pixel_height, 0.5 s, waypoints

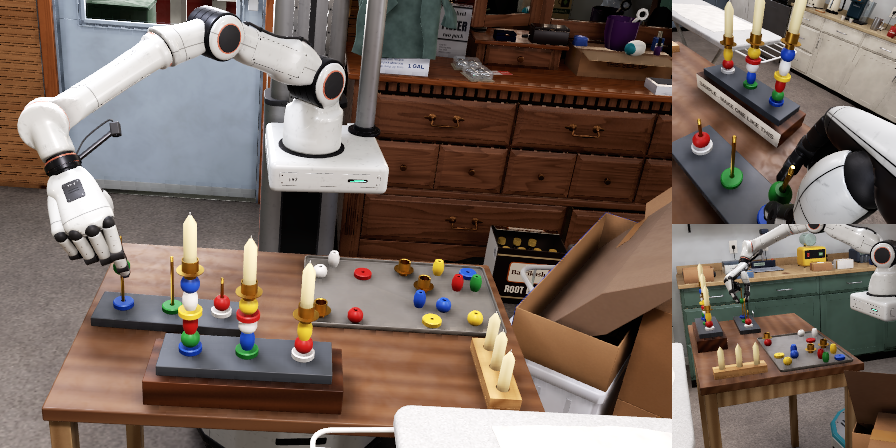R -342 755 1275, 33 94 12, 36 -1 -93, 12, tips 21 44 176, 22 89 177, 10 64 89, -14 60 80, -31 59 73. Camera 874, 4 45 89, 100 -8 0

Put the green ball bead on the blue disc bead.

R122289058500500500488t502510497i501492498m500499500r500500500l501500500
